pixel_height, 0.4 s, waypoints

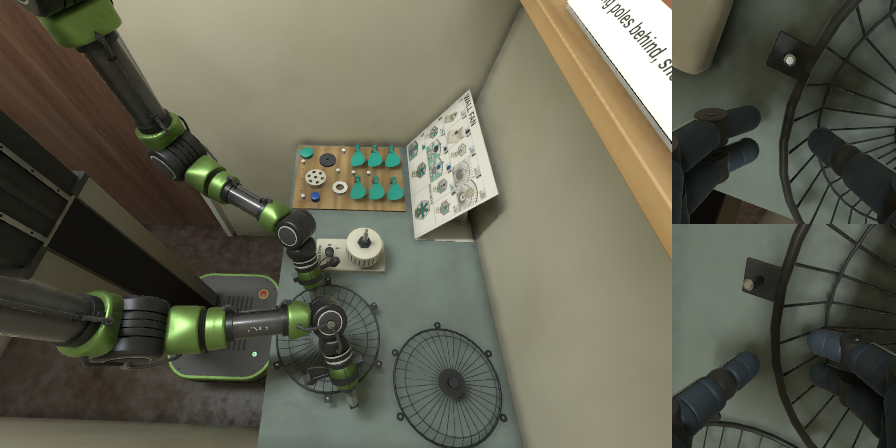R 26 825 33, 9 97 -24, -34 26 90, 30, tips 0 -24 146, 12 23 146, -12 23 146. L -67 829 279, 0 100 0, 35 0 -94, 29, tips 0 24 145, 12 -23 146, -12 -23 146. Base. Camera 877, 0 86 51, 100 0 0

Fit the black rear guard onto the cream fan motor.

R345385043500500500501t500500500i500500501m500500501 L311288041500500500501t500500500i500500500m500500500 B500500500
